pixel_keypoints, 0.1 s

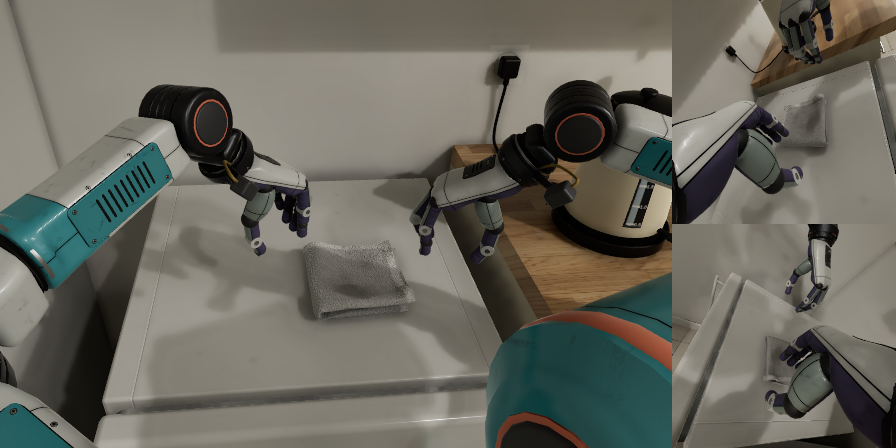R 150 32 727, -3 81 59, -96 -19 21, 50, tips 15 15 122, 21 80 123, 4 80 123, -13 80 120, -28 82 106. L -74 15 740, -4 81 59, -73 38 -56, 49, tips 15 -15 122, 21 -80 123, 4 -80 123, -13 -81 119, -28 -82 106. Camera 603, 3 -81 -58

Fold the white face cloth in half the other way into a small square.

R629416500642544500585527501t500500500i500500500m500500500r500500500l500501500 L436398496419533496458503495t500500500i500500500m500500500r500500500l500500500
